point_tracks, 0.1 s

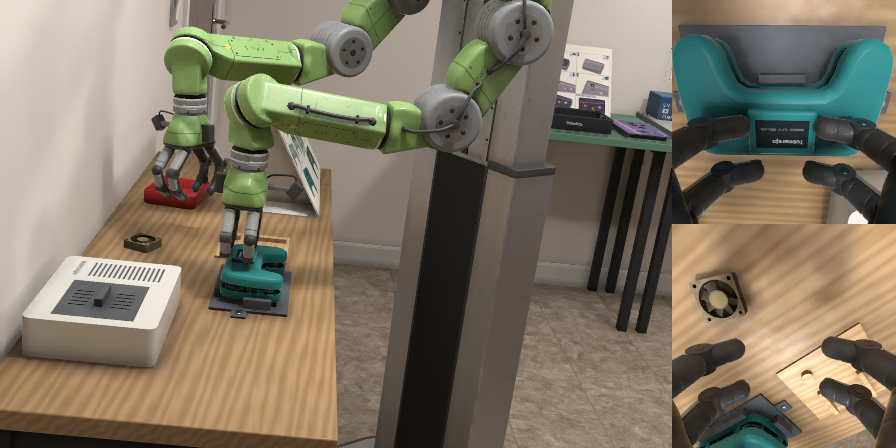R -265 -53 1689, -5 96 26, 57 -19 80, 55, tips 18 -36 136, 18 35 136, -18 36 136, -18 -36 136. L -158 52 1513, -13 95 30, -1 30 -95, 45, tips 18 29 131, 18 -32 131, -18 -22 129, -18 22 129. Base. Camera 1380, 11 -95 -30
0: (188.9, 128.3, 1.658)
1: (174.0, 197.3, 1.659)
2: (202.8, 190.4, 1.719)
3: (0.018, -0.036, 0.136)
4: (0.018, 0.035, 0.136)
5: (-0.018, 0.036, 0.136)
6: (-0.018, -0.036, 0.136)
10: (245.3, 184.0, 1.477)
11: (235.4, 261.5, 1.482)
12: (239.7, 248.2, 1.544)
13: (0.018, 0.029, 0.131)
14: (0.018, -0.032, 0.131)
15: (-0.018, -0.022, 0.129)
16: (-0.018, 0.022, 0.129)
base: (0.000, 0.000, 0.000)

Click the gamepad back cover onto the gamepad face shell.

0: (189.0, 128.3, 1.658)
1: (174.0, 197.3, 1.659)
2: (202.8, 190.4, 1.720)
4: (0.018, 0.036, 0.136)
10: (245.0, 186.7, 1.479)
11: (235.6, 262.5, 1.491)
12: (238.9, 252.2, 1.539)
13: (0.018, 0.025, 0.129)
14: (0.018, -0.025, 0.129)
